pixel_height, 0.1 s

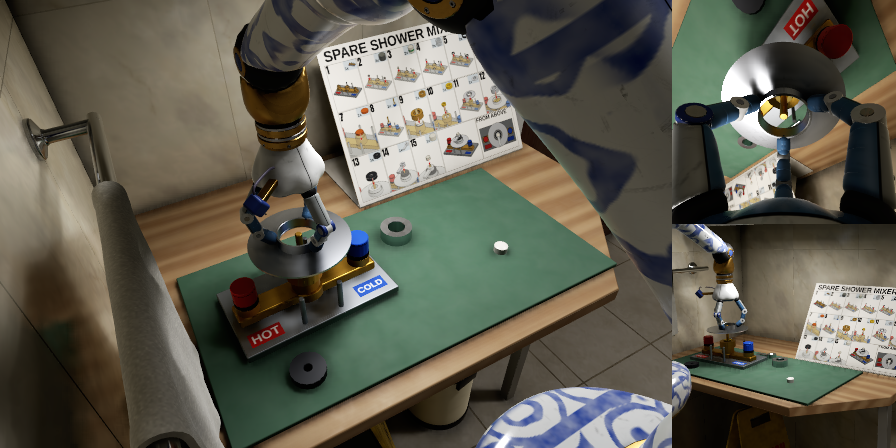R -80 428 505, 0 100 1, -67 0 75, 58, tips 0 -37 142, 32 19 141, -32 18 141. Camera 566, -4 64 77, 100 6 0

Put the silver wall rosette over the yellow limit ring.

R299244115500500501485t500510497i485493495m514492495
